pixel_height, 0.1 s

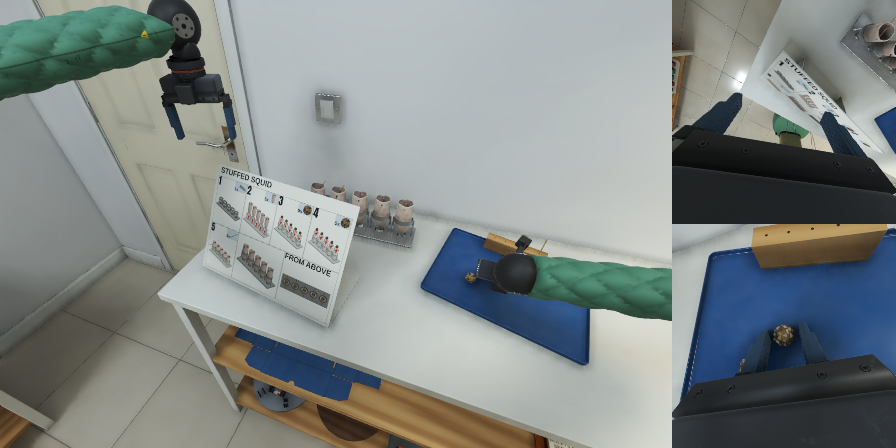R 427 620 540, 24 74 63, 93 2 -37, 40. L -299 267 657, 0 100 0, 100 0 0, 110. Base. Camera 641, 0 63 77, 100 0 0

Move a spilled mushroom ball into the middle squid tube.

R491273027 L205132375500500500500 B500500500
